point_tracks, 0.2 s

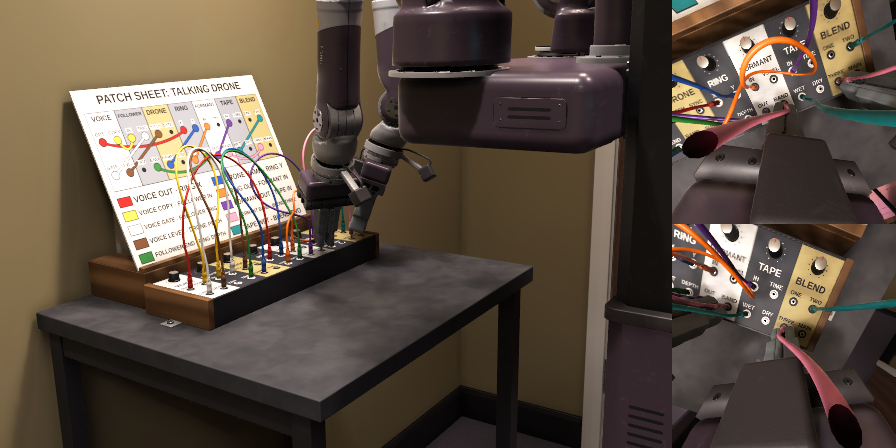R 41 0 1415, -30 92 26, 11 -24 96, 6. L -21 21 1335, -11 83 55, 93 -11 35, 6. Base. Camera 409, -3 -97 -24
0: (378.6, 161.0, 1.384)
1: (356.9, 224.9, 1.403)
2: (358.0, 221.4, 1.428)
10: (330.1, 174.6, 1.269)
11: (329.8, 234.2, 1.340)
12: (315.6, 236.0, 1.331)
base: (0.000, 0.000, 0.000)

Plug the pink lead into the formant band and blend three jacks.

0: (378.8, 160.6, 1.383)
1: (357.1, 224.1, 1.405)
2: (357.9, 221.4, 1.424)
10: (330.1, 174.7, 1.268)
11: (328.4, 234.5, 1.338)
12: (317.4, 235.9, 1.331)
